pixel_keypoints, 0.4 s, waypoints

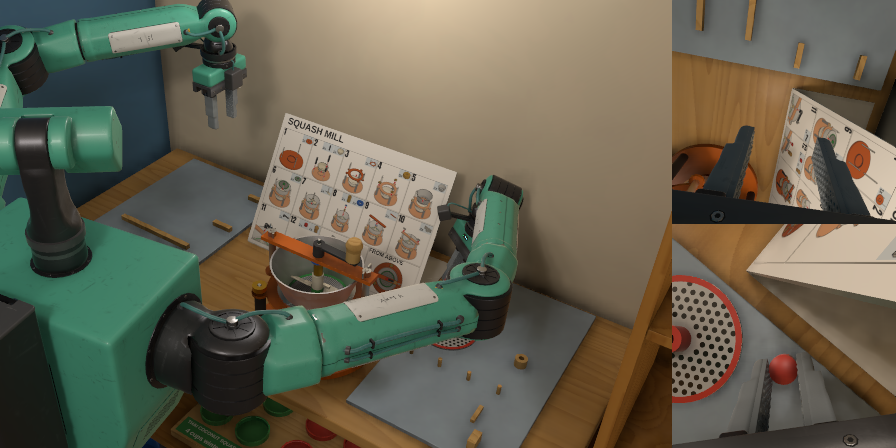R 238 116 1660, -39 80 45, -28 -57 77, 21. L -230 -217 1635, -3 81 59, 54 -48 69, 47. Base. Camera 1108, 3 -81 -58

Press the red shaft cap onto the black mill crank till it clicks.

R639420436612500443609492434 L383258500
